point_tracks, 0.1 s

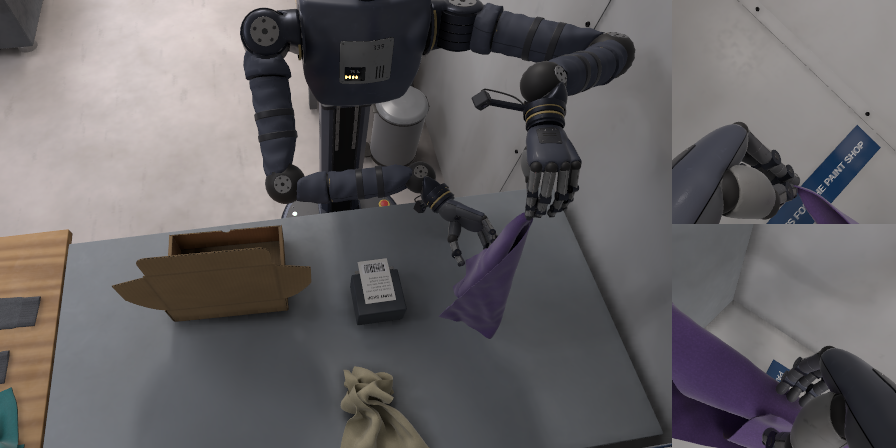R 298 79 1054, 1 92 -39, 100 1 3, 36, tips 15 21 125, 21 73 125, 4 73 125, -13 73 121, -27 75 109. L 321 -22 787, 1 95 31, 17 -31 94, 0, tips 15 -44 124, 22 -51 126, 6 -44 124, -13 -46 122, -28 -49 109. Base. Camera 1196, 3 -49 -87
0: (465.6, 209.1, 1.102)
1: (459.0, 259.1, 1.054)
2: (484.7, 259.2, 1.055)
3: (0.015, 0.021, 0.125)
4: (0.021, 0.073, 0.125)
5: (0.004, 0.073, 0.125)
6: (-0.013, 0.073, 0.121)
7: (-0.027, 0.075, 0.109)
10: (541.7, 135.2, 0.751)
11: (531.5, 207.9, 0.797)
12: (534.2, 211.3, 0.778)
13: (0.015, -0.044, 0.124)
14: (0.022, -0.051, 0.126)
15: (0.006, -0.044, 0.124)
16: (-0.013, -0.046, 0.122)
17: (-0.028, -0.049, 0.109)
base: (0.000, 0.000, 0.000)

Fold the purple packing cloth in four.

0: (465.6, 209.1, 1.102)
1: (459.7, 259.1, 1.054)
2: (484.0, 259.2, 1.055)
3: (0.015, 0.024, 0.125)
4: (0.021, 0.071, 0.125)
5: (0.004, 0.070, 0.125)
6: (-0.013, 0.071, 0.121)
7: (-0.027, 0.072, 0.109)
10: (541.5, 134.9, 0.750)
11: (531.3, 207.7, 0.797)
12: (534.0, 211.1, 0.778)
13: (0.019, -0.076, 0.106)
14: (0.019, -0.030, 0.116)
15: (0.005, -0.037, 0.120)
